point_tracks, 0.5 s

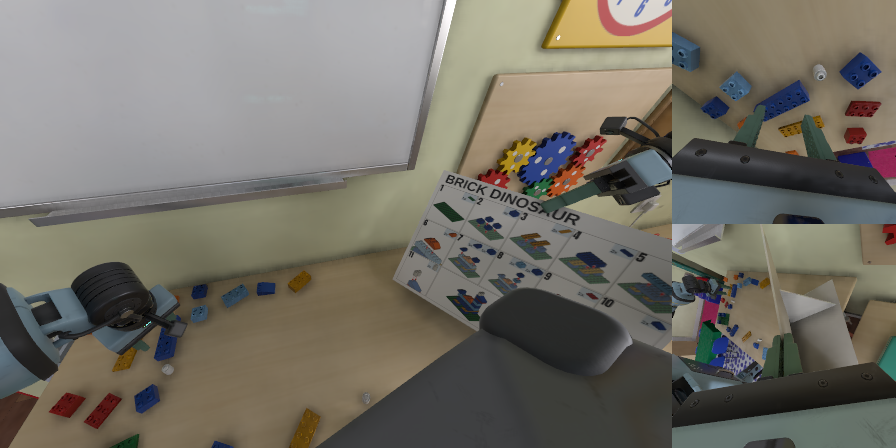R 400 -34 418, -72 46 52, 56 -6 83, 3. L -390 238 491, -25 64 73, -49 57 -66, 51. Base. Camera 565, 0 -76 -65
0: (641.4, 167.0, 0.356)
1: (550.7, 204.5, 0.408)
2: (547.8, 204.7, 0.427)
10: (135.0, 312.1, 0.404)
11: (139.6, 346.6, 0.467)
12: (172.9, 317.6, 0.515)
base: (0.000, 0.000, 0.000)

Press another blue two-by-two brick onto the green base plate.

0: (641.8, 166.9, 0.356)
1: (550.9, 204.5, 0.409)
2: (548.4, 204.7, 0.426)
10: (151.3, 295.9, 0.438)
11: (155.4, 317.7, 0.519)
12: (188.8, 299.4, 0.554)
